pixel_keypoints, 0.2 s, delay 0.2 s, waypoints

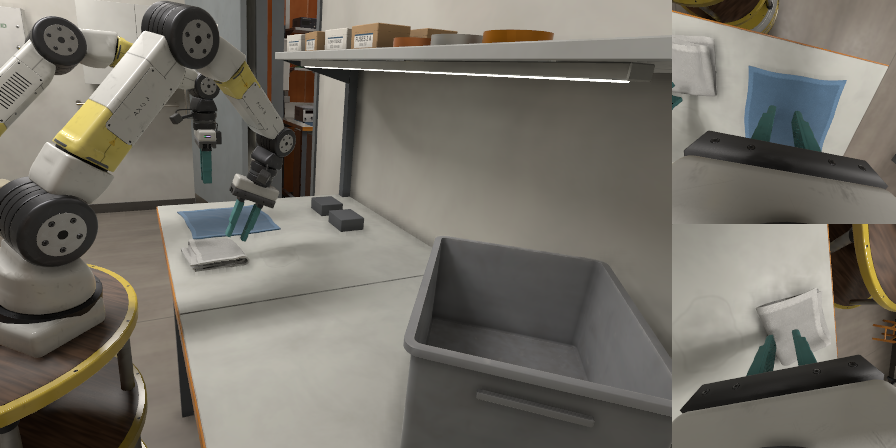R -254 25 1125, -40 90 15, -82 -29 -49, 30. L -383 -137 1298, -6 94 33, -39 -33 86, 30. Camera 473, 6 -94 -33

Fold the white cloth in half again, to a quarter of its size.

R393443453396514464379513469 L369369501369427500372433500
